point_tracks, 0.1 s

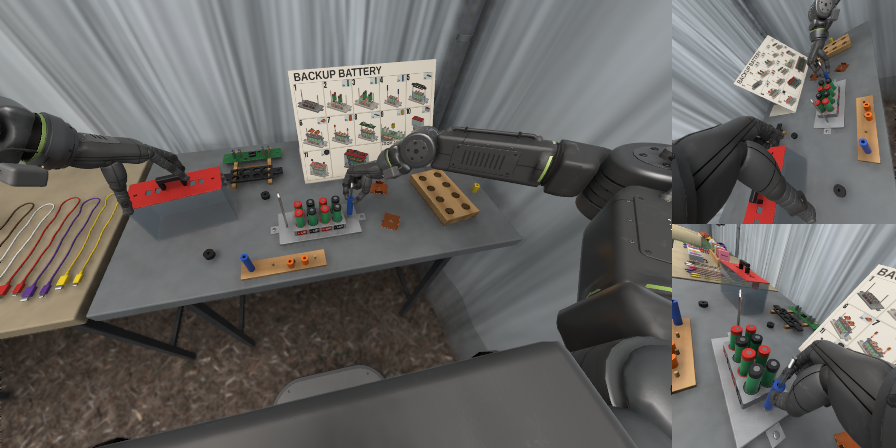R 39 -64 581, -27 77 58, -74 -55 38, 3, tips 14 28 104, 14 51 105, 5 38 53, -8 35 47, -18 35 43. L -303 -56 393, 0 60 80, -56 66 -50, 81, tips 13 10 103, 18 -89 104, 3 -90 105, -11 -90 102, -24 -88 86. Base. Camera 506, 0 -61 -80
0: (367.3, 152.0, 0.511)
1: (354.1, 199.7, 0.577)
2: (346.9, 195.0, 0.586)
3: (0.014, 0.028, 0.104)
4: (0.014, 0.051, 0.105)
5: (0.005, 0.038, 0.053)
6: (-0.008, 0.035, 0.047)
7: (-0.018, 0.035, 0.043)
10: (98.1, 123.0, 0.298)
11: (125.8, 208.9, 0.368)
12: (182.1, 173.6, 0.418)
13: (0.013, 0.010, 0.103)
14: (0.018, -0.089, 0.104)
15: (0.003, -0.090, 0.105)
16: (-0.011, -0.090, 0.102)
17: (-0.024, -0.088, 0.086)
base: (0.000, 0.000, 0.000)

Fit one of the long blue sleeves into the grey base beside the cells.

0: (366.7, 158.6, 0.525)
1: (353.4, 204.1, 0.591)
2: (347.4, 200.1, 0.599)
3: (0.016, 0.041, 0.099)
4: (0.015, 0.039, 0.100)
5: (0.005, 0.037, 0.053)
7: (-0.018, 0.034, 0.043)
10: (97.9, 123.1, 0.298)
11: (125.8, 209.0, 0.368)
12: (182.1, 173.7, 0.418)
